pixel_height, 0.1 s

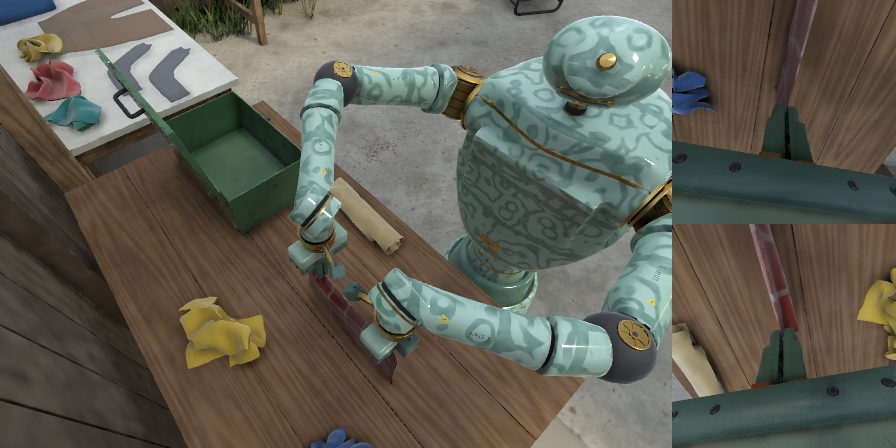R -46 706 393, 0 100 0, -78 0 -63, 2. L 85 709 230, 1 100 0, 78 -1 63, 2. Base. Camera 863, -2 81 59, 100 2 0

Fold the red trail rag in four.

R320270157500500500498 L388346154500500500498
